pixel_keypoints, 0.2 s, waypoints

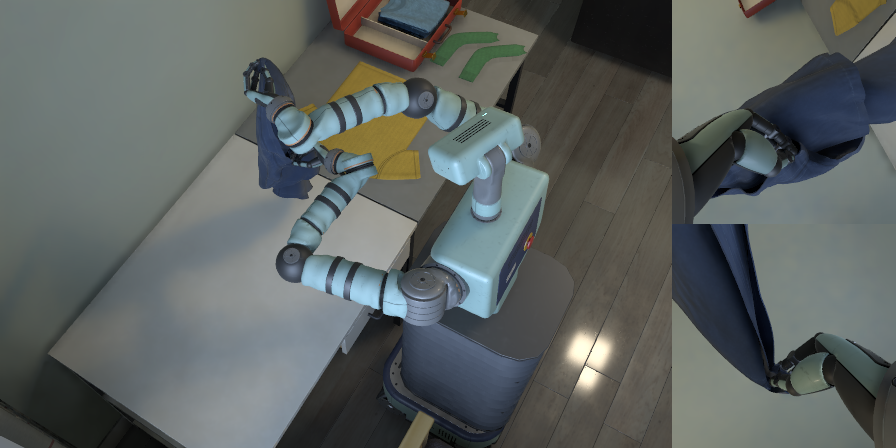R -171 -356 1560, -2 -97 22, -95 9 29, 0, tips 14 36 104, 18 45 106, 2 40 103. L -107 -162 1809, -87 33 36, 17 90 -40, 0, tips 11 -38 102, 18 -42 103, 4 -44 103. Base. Camera 1955, -6 -51 -86

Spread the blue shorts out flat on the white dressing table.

R424338500428262500420264500t504531481i497475487m502493496 L498381500t506476486i498517491m500507497 B501500500
